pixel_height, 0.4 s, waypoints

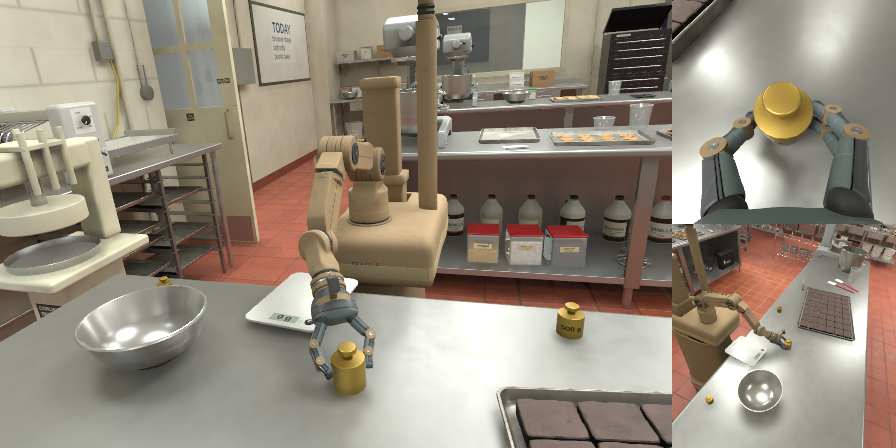R -16 431 580, 18 57 -80, -98 0 -22, 48, tips 0 -32 123, 10 31 123, -10 31 123. Camera 464, -3 33 95, 100 8 0

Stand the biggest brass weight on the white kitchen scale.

R346363034500500500483t500528491i500474493m500474493
